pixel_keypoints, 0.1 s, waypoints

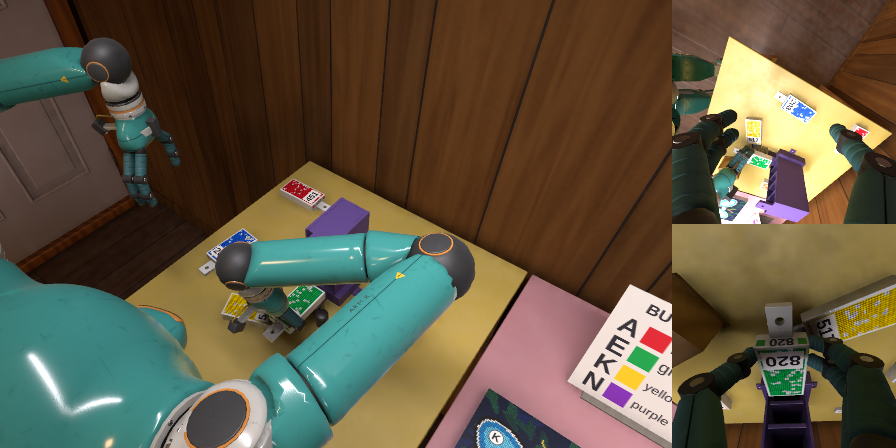R -103 180 900, 19 50 85, -79 -44 43, 50, tips 0 -35 145, 12 31 147, -12 31 146. L -338 -88 883, 9 71 70, 21 -70 68, 102, tips 0 60 146, 12 -59 147, -12 -59 147. Base. Camera 832, 0 -69 -72

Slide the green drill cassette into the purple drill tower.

R427602499457646503437624496t500529491i500477494m500479494 L301352500340402502310464497t500500500i500500500m500500500 B500500500
